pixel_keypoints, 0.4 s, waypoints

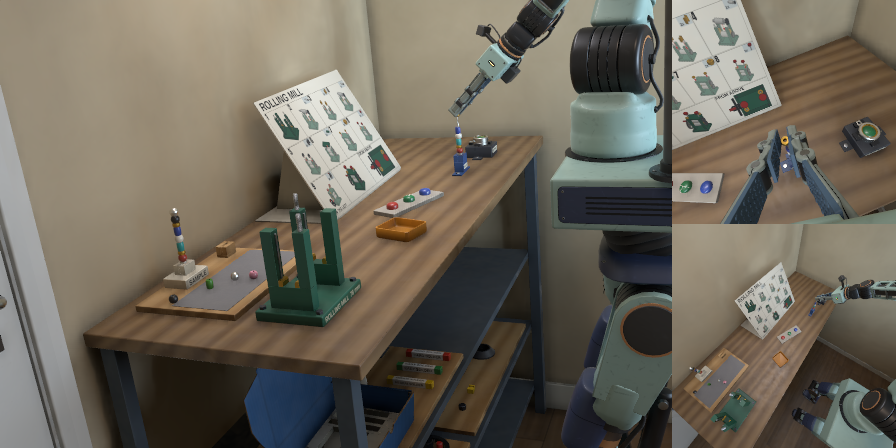R 294 -280 1864, -51 60 61, 55 -33 77, 12. Base. Camera 516, -12 -94 -31

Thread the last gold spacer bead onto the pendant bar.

R654284504619339505624336502
